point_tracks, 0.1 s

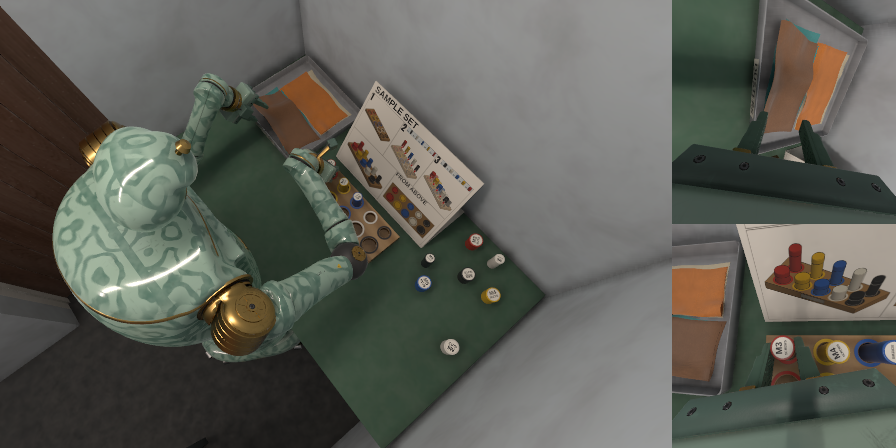R -18 -183 1220, 37 -13 92, 78 58 -23, 29. L -243 -353 1219, 42 -1 91, 69 -65 -33, 45. Base. Camera 1164, -1 -34 -94
0: (313.2, 164.7, 1.109)
1: (323.2, 160.7, 1.225)
2: (335.2, 169.2, 1.214)
10: (232.6, 100.2, 1.110)
11: (264.2, 103.2, 1.208)
12: (251.4, 118.5, 1.230)
base: (0.000, 0.000, 0.000)

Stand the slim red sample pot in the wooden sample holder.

0: (313.5, 165.6, 1.111)
1: (323.9, 161.9, 1.226)
2: (334.9, 169.7, 1.216)
10: (232.5, 100.3, 1.110)
11: (264.2, 103.2, 1.208)
12: (251.4, 118.5, 1.229)
